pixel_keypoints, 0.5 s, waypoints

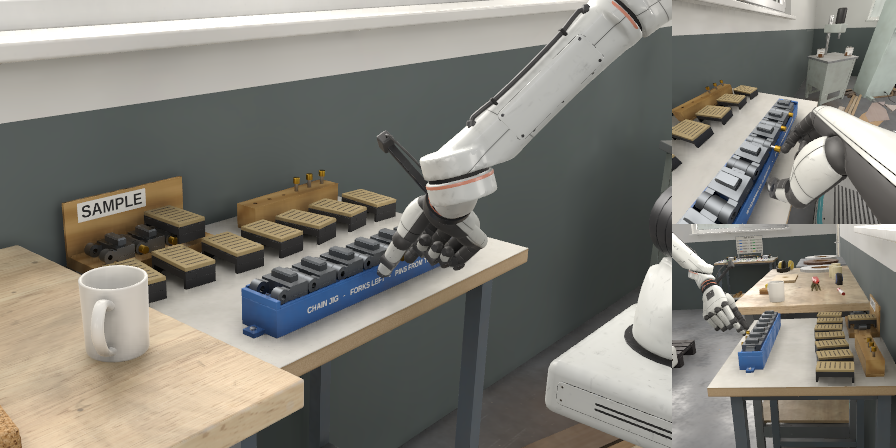R 102 57 1336, -47 65 59, 61 -24 76, 32, tips 21 30 177, 21 104 178, 9 62 105, -14 57 93, -31 55 84. Base. Camera 538, 2 -95 -32

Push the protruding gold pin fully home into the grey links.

R584469516536550516553538513t501500500i500499500m499500500r500501500l501501499 B499500501
